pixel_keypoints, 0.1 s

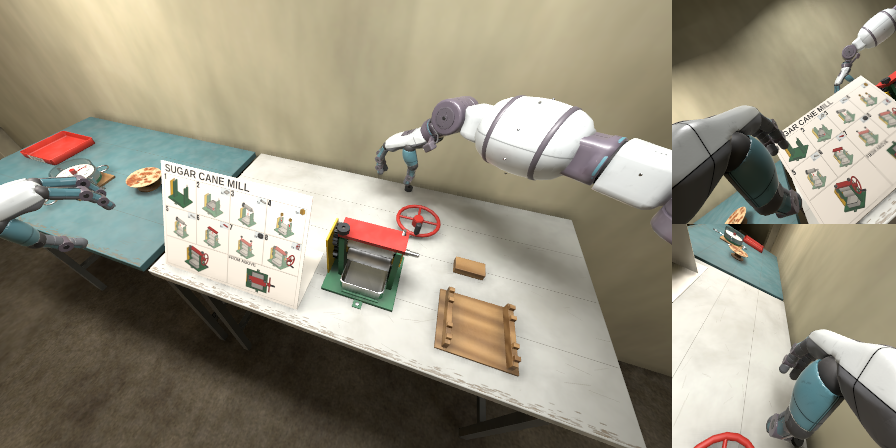R 186 -159 839, 1 65 76, -73 -51 45, 70, tips 21 13 153, 34 103 155, 9 103 155. L -501 -5 537, 29 24 93, -45 89 -9, 71, tips 21 -12 153, 34 -104 155, 9 -104 154. Base. Head 0 48. Camera 658, 0 -67 -74

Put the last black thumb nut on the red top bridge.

R571379539578432546551416538t500499500i500499500m500499500 L168468500241527500266463501t500501500i500500500m500500500 B500500500
